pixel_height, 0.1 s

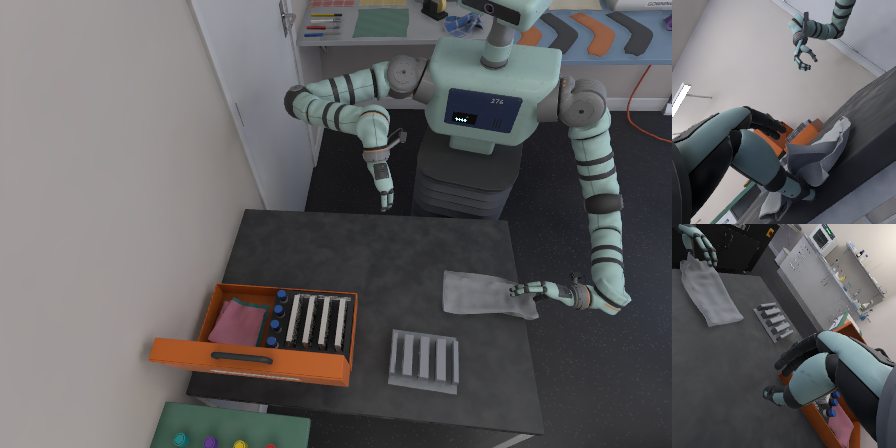R 65 788 646, 0 100 0, 13 0 -99, 24, tips 13 21 105, 18 57 105, 4 58 105. L 413 973 446, -79 62 3, 62 79 -3, 74, tips 13 4 104, 18 -82 106, 4 -82 106. Base. Camera 1010, -6 80 59, 100 8 0

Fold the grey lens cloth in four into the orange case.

R383200222500500500501t500500500i500500500m500501500 L520296037500500500490t500494500i500504500m500504500 B500500500
